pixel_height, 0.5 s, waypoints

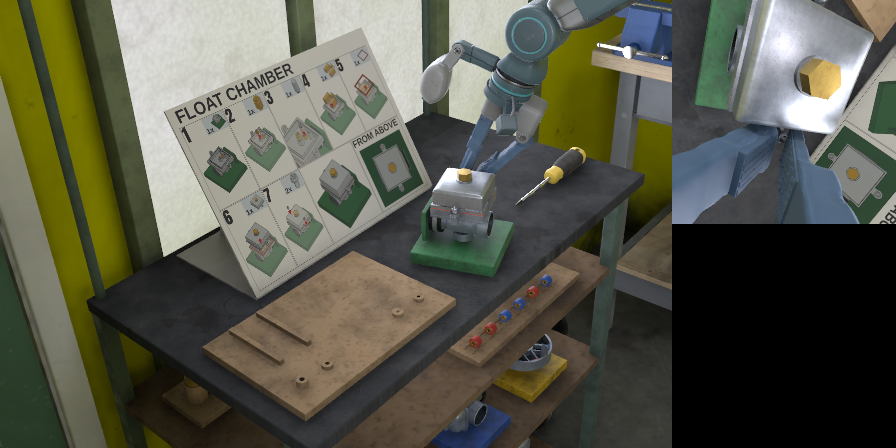R 169 633 1176, -34 93 14, -86 -37 36, 8. Base. Camera 745, -3 52 85, 100 7 0

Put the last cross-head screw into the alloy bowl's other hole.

R471170107500500500501 B500500500
